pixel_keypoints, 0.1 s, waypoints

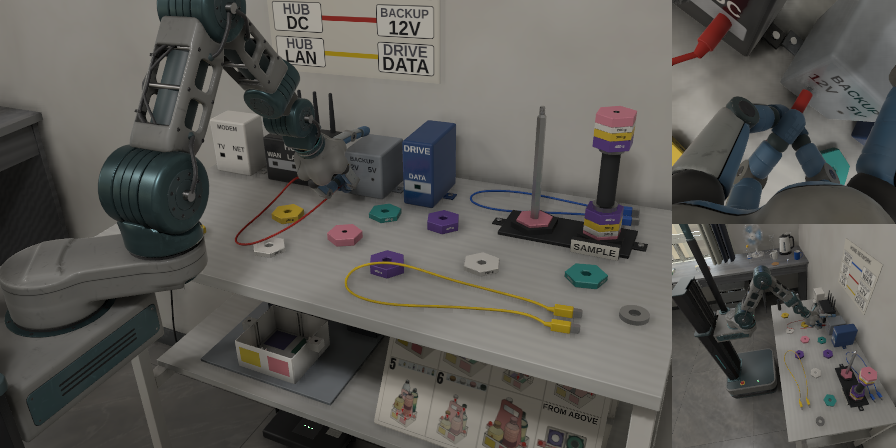R 11 -80 1434, 36 42 83, 82 28 -49, 0, tips 0 -4 155, 125 0 136, 0 8 156, 13 0 138. Base. Camera 1442, -7 -88 -47

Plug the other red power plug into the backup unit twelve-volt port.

R484394505502435504510439504t500507495i499500500m500483489r485500512 B500500500
